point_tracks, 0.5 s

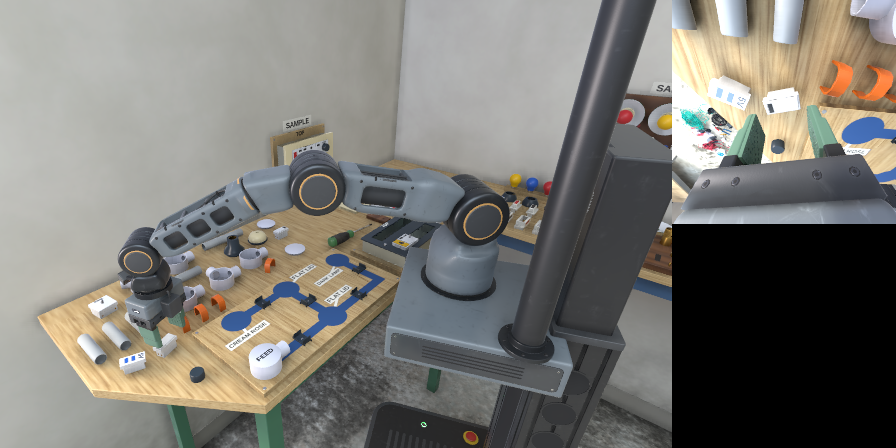R -351 217 804, 0 88 47, 39 -43 81, 54. Base. Camera 626, 0 -89 -46
0: (151.0, 281.0, 0.748)
1: (150.0, 340.8, 0.774)
2: (176.9, 317.4, 0.834)
base: (0.000, 0.000, 0.000)

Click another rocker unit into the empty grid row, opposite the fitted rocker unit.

0: (153.9, 289.2, 0.756)
1: (152.3, 348.1, 0.782)
2: (178.6, 324.5, 0.842)
